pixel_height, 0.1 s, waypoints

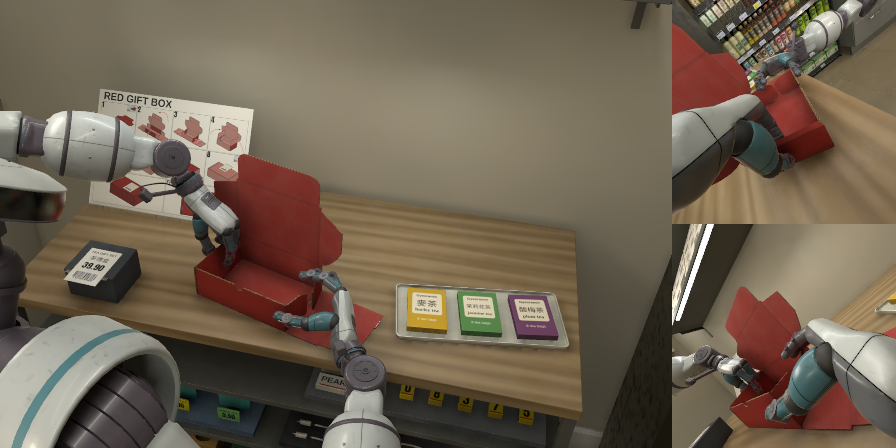R -64 988 1104, -86 6 51, 48 -25 84, 91, tips 21 0 153, 30 104 155, 12 118 154. L -243 1005 1247, 3 100 -2, -91 4 41, 4, tips 24 -41 153, 24 -75 154, 9 -56 79. Base. Camera 1057, 1 59 81, 100 -2 0

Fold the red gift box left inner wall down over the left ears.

R296298060497500503497t500501500i500500500m493494500 L220260043492499482496t499498499i500499500m500501504 B500500500
